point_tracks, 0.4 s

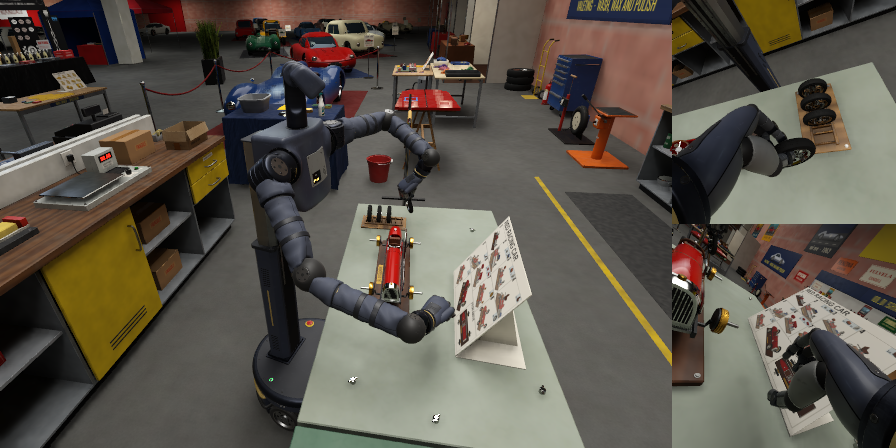R 305 279 1122, 36 53 76, 56 -78 28, 35, tips 15 13 124, 14 81 126, 6 43 74, -10 40 66, -22 39 59. L 316 -111 1647, 20 71 68, 97 -26 -1, 0, tips 15 -36 124, 16 -54 125, 6 -44 67, -10 -40 59, -21 -40 53. Base. Camera 892, -3 -87 -49
0: (429.8, 300.9, 1.030)
1: (432.2, 323.7, 1.114)
2: (440.9, 308.2, 1.129)
3: (0.015, 0.013, 0.124)
4: (0.014, 0.081, 0.126)
5: (0.006, 0.043, 0.074)
6: (-0.010, 0.040, 0.066)
7: (-0.022, 0.039, 0.059)
10: (404.8, 176.2, 1.565)
11: (408.8, 197.1, 1.647)
12: (404.4, 198.3, 1.647)
13: (0.015, -0.036, 0.124)
14: (0.016, -0.054, 0.125)
15: (0.006, -0.044, 0.067)
16: (-0.010, -0.040, 0.059)
17: (-0.021, -0.040, 0.053)
base: (0.000, 0.000, 0.000)

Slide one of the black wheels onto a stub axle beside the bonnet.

0: (429.7, 300.7, 1.030)
1: (432.0, 323.5, 1.114)
2: (440.8, 308.0, 1.130)
6: (-0.010, 0.041, 0.066)
7: (-0.021, 0.040, 0.059)
10: (414.1, 187.0, 1.484)
11: (417.7, 205.4, 1.576)
12: (414.1, 208.2, 1.571)
13: (0.016, -0.049, 0.120)
14: (0.018, -0.042, 0.120)
15: (0.006, -0.044, 0.063)
16: (-0.010, -0.042, 0.057)
17: (-0.021, -0.041, 0.052)
